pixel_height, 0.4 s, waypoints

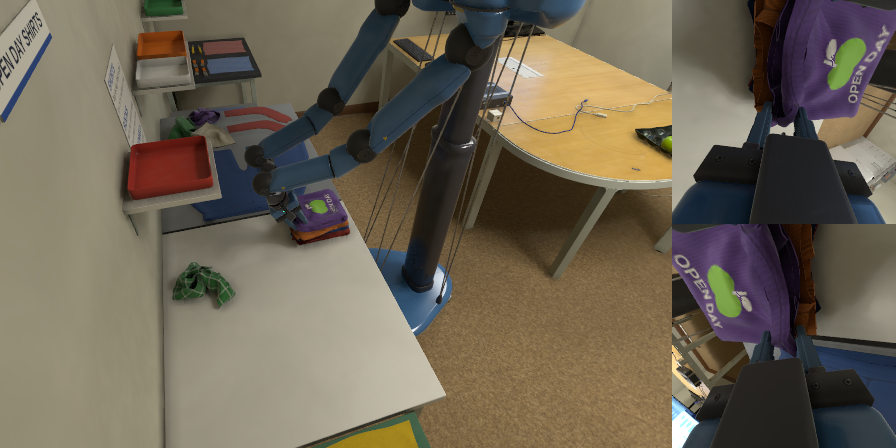R -146 928 1130, 45 89 11, -84 46 -30, 34. L -102 928 1002, 42 88 19, 84 -46 27, 34. Base. Camera 1023, 2 68 73, 100 -3 0

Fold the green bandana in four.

R271199106489501532500 L280223106489499532500 B500500500
